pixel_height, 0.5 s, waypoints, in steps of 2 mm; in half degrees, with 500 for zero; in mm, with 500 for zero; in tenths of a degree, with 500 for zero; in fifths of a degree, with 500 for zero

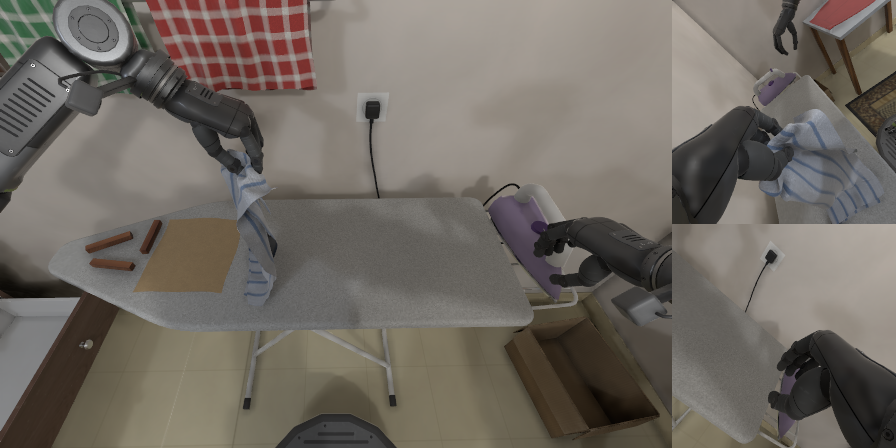R 339 395 262, -4 97 25, -17 -26 95, 29, tips 15 25 125, 21 69 125, 4 69 125, -12 69 122, -28 71 109. L -146 299 369, 9 100 -1, -100 9 0, 0, tips 20 -52 120, 22 -65 125, 5 -41 121, -12 -51 122, -28 -53 109. Base. Head 0 49. Camera 1479, 0 75 66, 100 0 0

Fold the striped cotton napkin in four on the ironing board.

R550263542500500500501t500500500i500500500m500500500r500500500l500500500 L237168593500500500500t500475484i498520492m501503498r500500500 B500500500 E501500
